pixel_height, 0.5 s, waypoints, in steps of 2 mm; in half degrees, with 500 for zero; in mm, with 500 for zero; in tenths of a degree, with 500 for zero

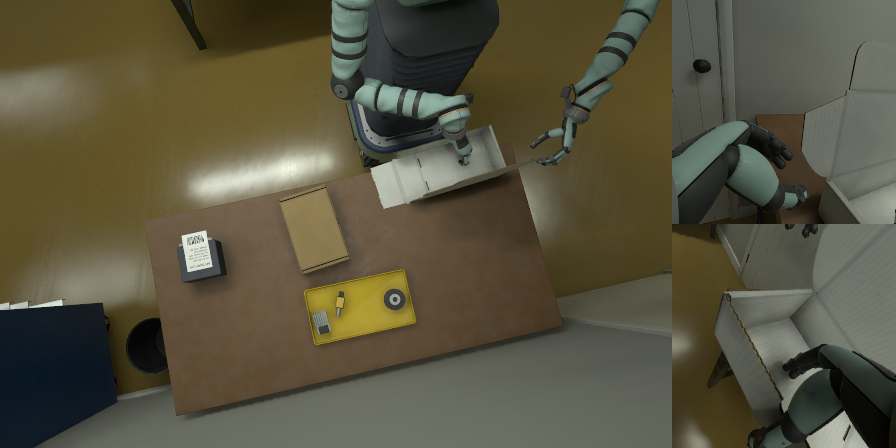R 352 1231 401, -7 98 20, 59 20 -78, 75, tips 13 -2 103, 18 86 105, 3 85 105. L 551 1138 355, -74 61 -29, -30 10 95, 31, tips 13 -18 104, 18 -61 105, 4 -61 105. Base. Camera 1975, 0 99 14, 100 0 0

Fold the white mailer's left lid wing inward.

R452147367504499501502t499500500m503506500 L530159421492508507501t501501500i500500500m500499500 B500500500
